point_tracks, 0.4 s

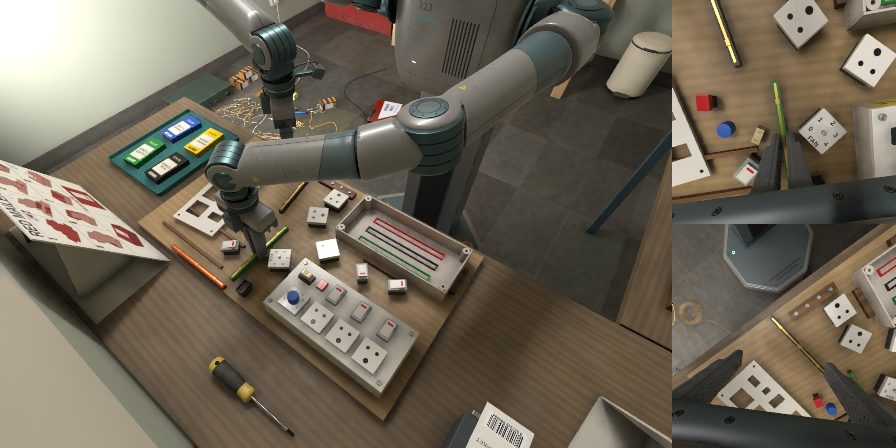R -113 -181 907, 2 61 79, 15 78 -61, 128. L -176 59 839, 3 62 79, 78 48 -40, 9. Base. Camera 727, -3 -61 -79
0: (282.6, 108.3, 0.812)
1: (287.0, 131.3, 0.952)
2: (291.6, 170.6, 0.862)
10: (247.0, 215.8, 0.745)
11: (262.8, 252.0, 0.834)
12: (254.1, 245.7, 0.845)
base: (0.000, 0.000, 0.000)

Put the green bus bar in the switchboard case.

0: (282.5, 108.3, 0.813)
1: (287.0, 131.2, 0.952)
2: (291.6, 170.6, 0.862)
10: (245.3, 209.3, 0.728)
11: (260.2, 246.0, 0.819)
12: (254.0, 241.6, 0.827)
